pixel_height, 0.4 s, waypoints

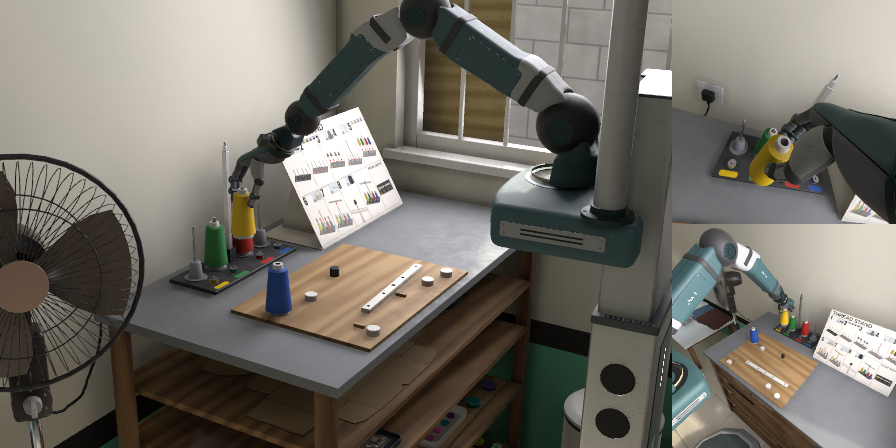R -202 648 1959, -23 95 -20, -65 0 76, 38, tips 15 21 124, 24 74 125, 7 73 125. Base. Camera 846, 0 34 94, 100 0 0

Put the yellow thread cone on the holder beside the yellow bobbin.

R201182237500493500484t501513498i499493499m499493498 B500500500
